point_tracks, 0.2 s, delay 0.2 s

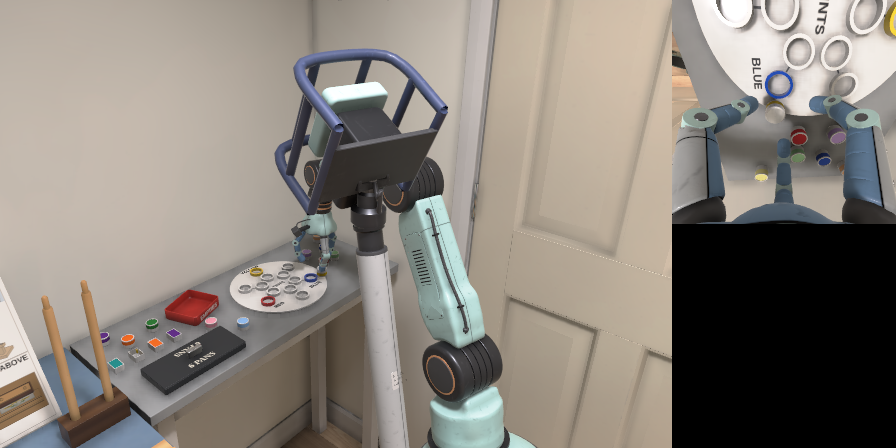R -52 96 1526, -7 90 44, -35 -43 83, 66, tips 0 -41 146, 35 21 147, -36 20 147. Base. Camera 787, 0 -91 -42
0: (318.6, 218.6, 1.473)
1: (321.3, 265.9, 1.490)
2: (311.3, 250.7, 1.562)
3: (0.000, -0.041, 0.146)
4: (0.035, 0.021, 0.147)
5: (-0.036, 0.020, 0.147)
base: (0.000, 0.000, 0.000)

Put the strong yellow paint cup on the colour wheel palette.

0: (318.6, 226.1, 1.483)
1: (319.4, 270.1, 1.512)
2: (312.9, 260.1, 1.559)
3: (0.000, -0.025, 0.146)
4: (0.021, 0.011, 0.147)
5: (-0.022, 0.013, 0.147)
